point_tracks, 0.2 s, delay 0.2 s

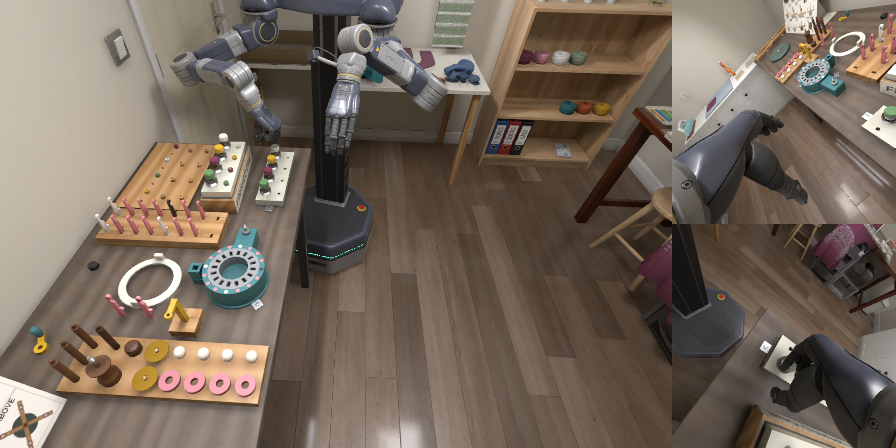R -242 -286 1243, -29 66 70, 96 24 17, 17, tips 15 23 124, 16 65 124, 7 45 64, -10 43 57, -22 42 51. L 1 -232 959, -1 69 72, 27 -69 67, 96, tips 15 12 123, 21 -106 124, 4 -106 125, -13 -107 122, -28 -104 102. Base. Camera 1629, 1 -69 -72
0: (270.8, 109.8, 1.159)
1: (259.7, 138.6, 1.240)
2: (270.4, 141.7, 1.246)
3: (0.015, 0.023, 0.124)
4: (0.016, 0.065, 0.124)
5: (0.007, 0.045, 0.064)
6: (-0.010, 0.043, 0.057)
7: (-0.022, 0.042, 0.051)
10: (335.7, 93.3, 0.872)
11: (340.9, 125.0, 0.998)
12: (329.2, 148.2, 0.920)
13: (0.015, 0.012, 0.123)
14: (0.021, -0.106, 0.124)
15: (0.004, -0.106, 0.125)
16: (-0.013, -0.107, 0.122)
17: (-0.028, -0.104, 0.102)
base: (0.000, 0.000, 0.000)

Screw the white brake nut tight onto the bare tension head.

0: (272.8, 111.4, 1.152)
1: (265.0, 142.3, 1.234)
2: (276.8, 143.9, 1.240)
3: (0.015, 0.022, 0.124)
4: (0.016, 0.071, 0.125)
10: (335.9, 93.8, 0.872)
11: (341.0, 125.5, 0.998)
12: (329.3, 148.7, 0.920)
